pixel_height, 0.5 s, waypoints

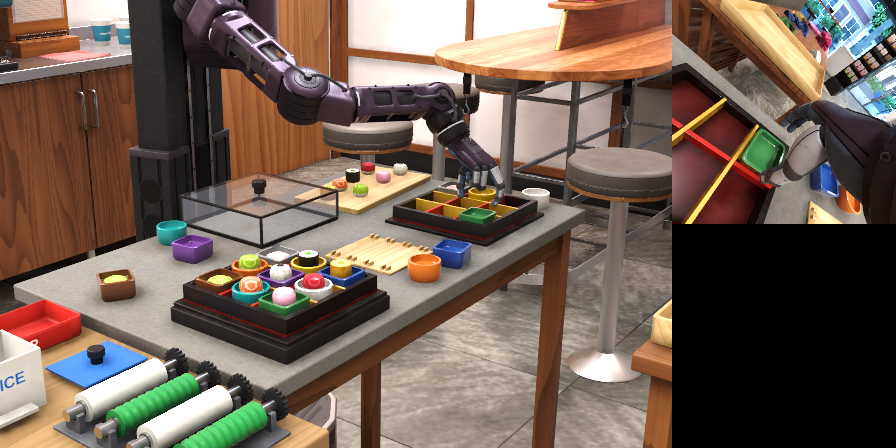R 274 527 1724, 0 100 0, 78 0 -62, 65, tips 13 0 104, 20 78 105, 5 78 105, -8 34 54, -18 33 50. Base. Camera 607, 0 32 95, 100 1 0

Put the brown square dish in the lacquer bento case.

R478194082500500500501t500500500i501501500m500501500r500500500l500500499
